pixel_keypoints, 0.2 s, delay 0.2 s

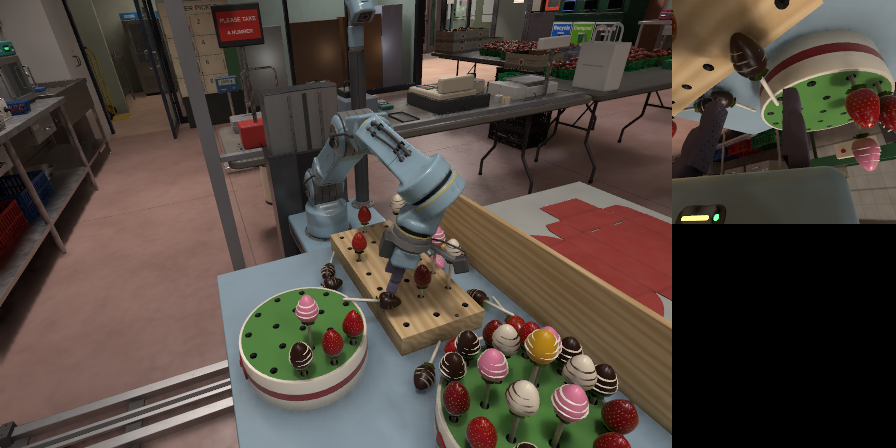R 100 107 657, -23 85 47, -8 46 -88, 52. Base. Camera 556, -7 -87 -50

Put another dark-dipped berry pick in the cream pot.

R582516520555579518561618522 B500500500
